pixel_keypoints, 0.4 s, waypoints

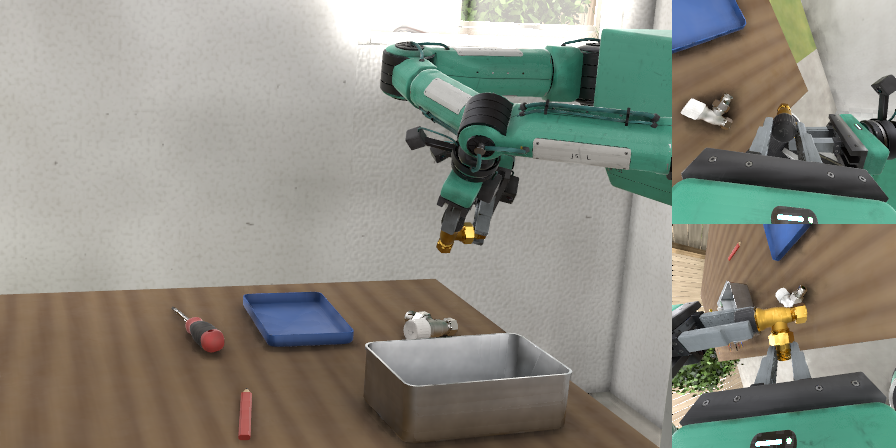R 226 13 1762, -22 82 -53, -13 51 85, 20. L 182 -12 1716, -13 60 79, 45 -68 58, 33. Camera 558, 6 -97 -24

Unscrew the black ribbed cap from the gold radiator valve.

R653420500643505505640515495 L634413499609470496624502502
